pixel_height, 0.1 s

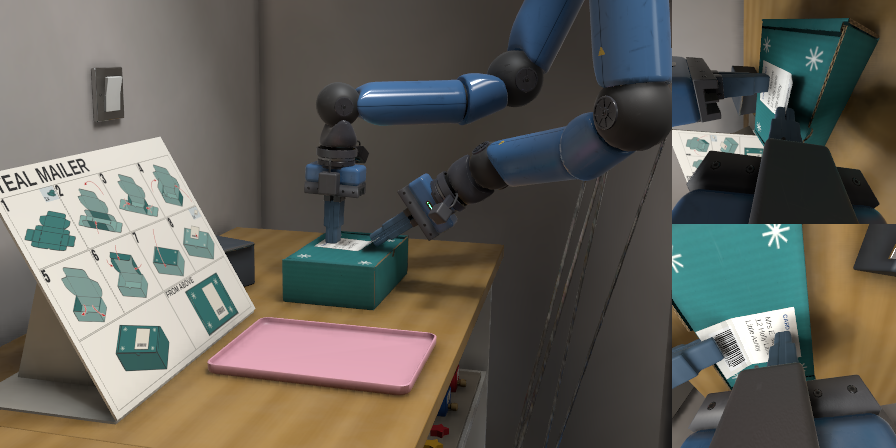R -4 319 1450, -4 100 1, -95 -4 30, 0. L 75 311 1407, -78 57 25, 54 82 -17, 0. Camera 401, 0 20 98, 100 0 0

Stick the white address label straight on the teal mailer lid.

R332237078500500500501 L380235091500500500516
